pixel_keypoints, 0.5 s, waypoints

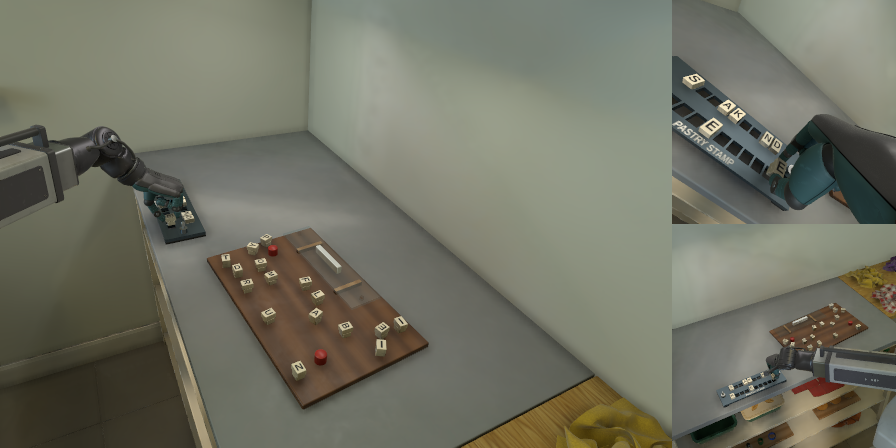R -395 -21 1107, -3 84 54, 89 -23 40, 2, tips 15 31 121, 16 64 122, 7 33 70, -8 29 64, -17 31 56. Base. Camera 654, 6 -84 -54

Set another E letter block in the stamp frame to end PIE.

R327426507332494508338492506t502514495i502485496m500500499r500500499l501499501 B500500500
